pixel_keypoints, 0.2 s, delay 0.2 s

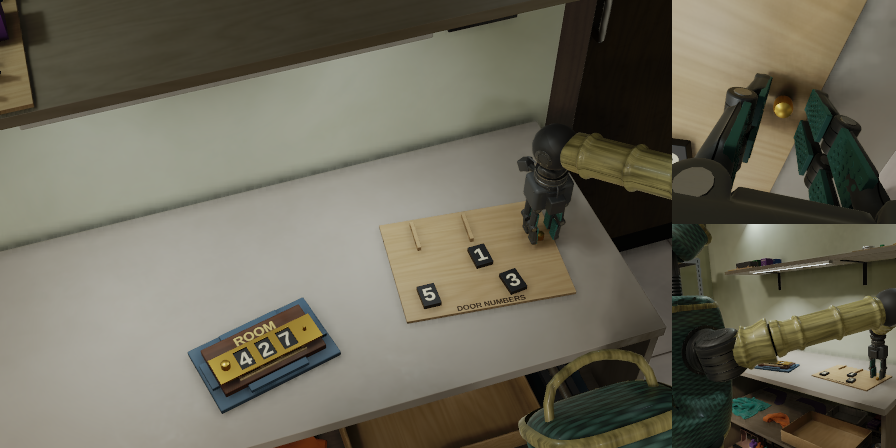R 415 7 2102, 3 65 76, 96 -22 15, 33. Camera 2471, -3 -65 -76

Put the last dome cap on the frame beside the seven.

R709449503689512503714503503
